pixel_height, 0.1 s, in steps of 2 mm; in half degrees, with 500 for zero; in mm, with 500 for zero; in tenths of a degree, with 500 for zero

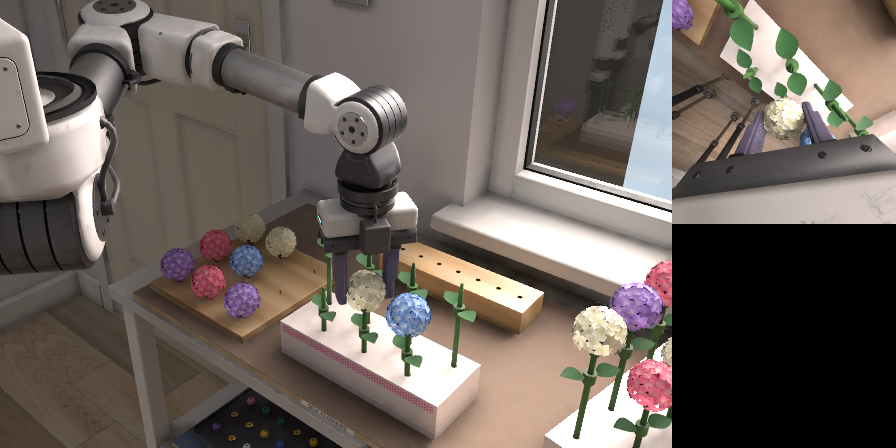R 35 495 729, -1 100 0, 97 0 23, 49. Base. Camera 1408, 0 48 88, 100 0 0

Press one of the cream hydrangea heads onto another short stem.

R364294452500500500495
